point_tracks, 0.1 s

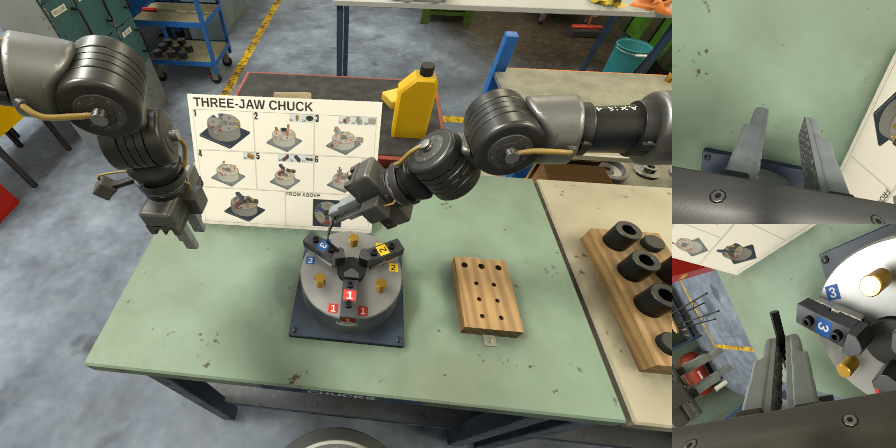R 5 -20 586, -68 28 68, 68 60 43, 6. L -254 19 591, 0 62 79, 7 -78 62, 27. Base. Camera 648, 0 -62 -78
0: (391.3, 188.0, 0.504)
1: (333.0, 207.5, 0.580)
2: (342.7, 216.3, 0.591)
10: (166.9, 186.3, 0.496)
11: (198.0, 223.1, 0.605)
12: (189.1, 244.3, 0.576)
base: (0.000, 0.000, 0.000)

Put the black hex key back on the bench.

0: (392.0, 187.7, 0.504)
1: (334.5, 208.1, 0.581)
2: (342.1, 215.0, 0.590)
10: (167.3, 186.5, 0.496)
11: (198.3, 223.3, 0.605)
12: (189.5, 244.5, 0.575)
base: (0.000, 0.000, 0.082)
